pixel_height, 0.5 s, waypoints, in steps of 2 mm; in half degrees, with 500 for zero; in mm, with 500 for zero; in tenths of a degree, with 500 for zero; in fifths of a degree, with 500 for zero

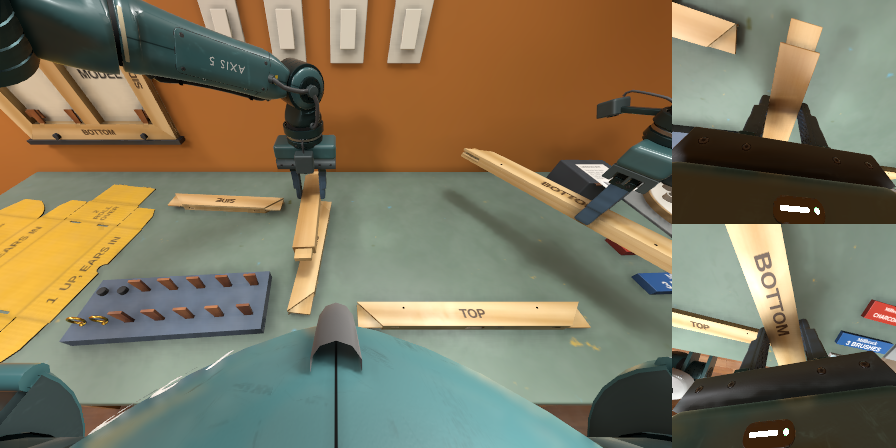R 432 258 271, 1 100 1, 87 -1 49, 42. L -55 315 389, 1 100 -1, 100 -1 -1, 40. Base. Head 0 47. Camera 1217, 0 73 68, 100 0 0

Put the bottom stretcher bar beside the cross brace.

R595209480500500500490 L310191451500500500490 B501422502
